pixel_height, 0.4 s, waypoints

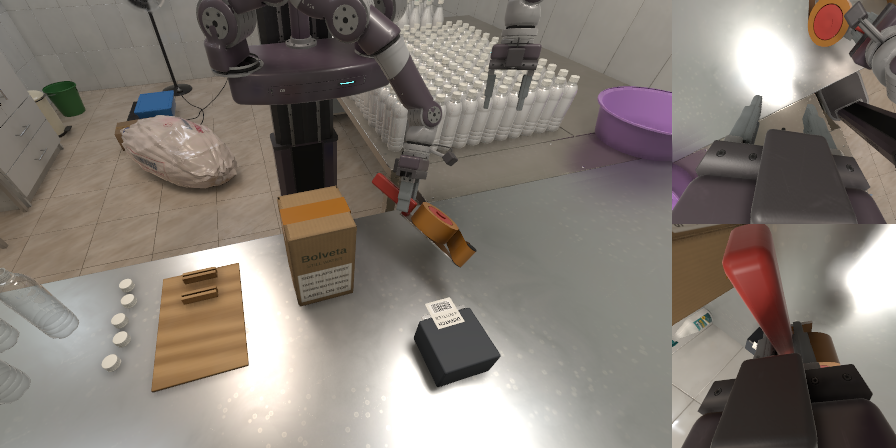R 171 553 613, -17 83 -54, 51 54 67, 26. L 392 346 742, -2 95 -32, -92 11 37, 60. Base. Camera 690, -1 71 71, 100 1 0

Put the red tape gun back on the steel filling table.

R416220083507546445474 L502103344 B500500500
